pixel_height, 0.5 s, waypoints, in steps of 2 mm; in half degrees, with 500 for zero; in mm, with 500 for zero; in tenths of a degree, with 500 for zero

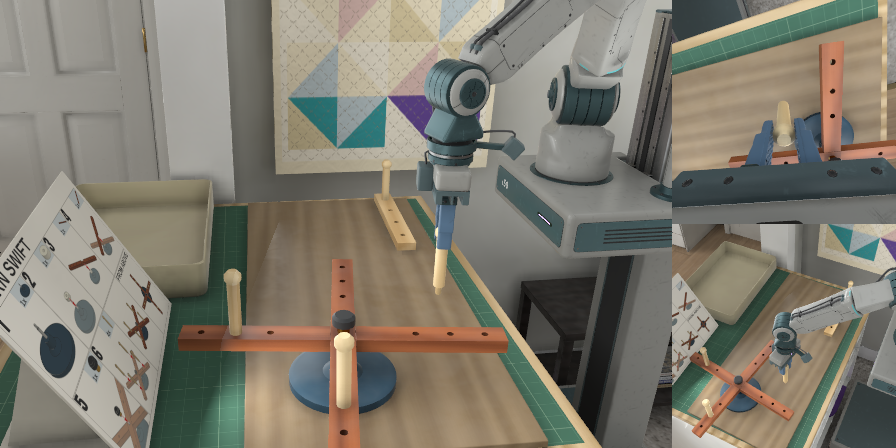R 166 409 889, -1 100 0, -4 0 -100, 23. Base. Camera 1418, 1 40 92, 100 -1 0

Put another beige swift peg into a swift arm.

R455262504499496499498 B500500500
